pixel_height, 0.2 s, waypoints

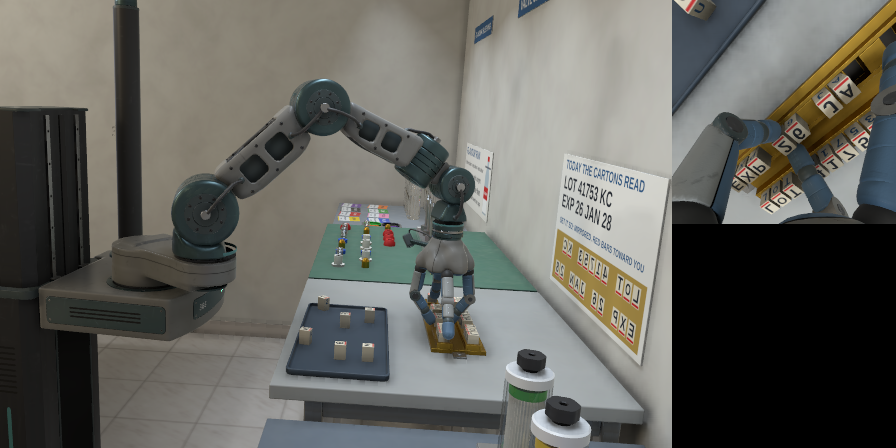R 223 399 1133, 0 100 0, 100 0 -6, 17, tips 0 -17 158, 117 0 144, 0 18 158, -121 0 141. Base. Camera 437, 1 19 98, 100 -5 0

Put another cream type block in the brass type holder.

R439316037500500500485t500502499i500500500m500496498r500500500 B500500500
